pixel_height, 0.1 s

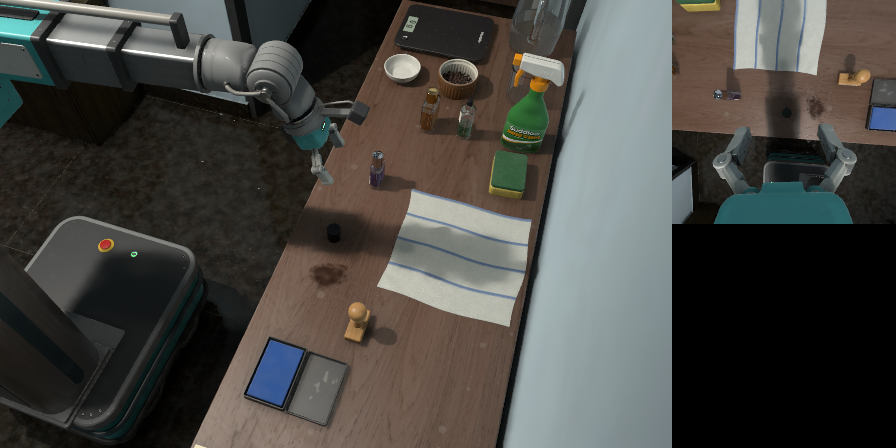R -25 737 629, 41 91 -9, -22 0 -97, 70. Camera 953, -3 82 57, 100 3 0

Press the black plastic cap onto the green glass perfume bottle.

R335173189500500498500
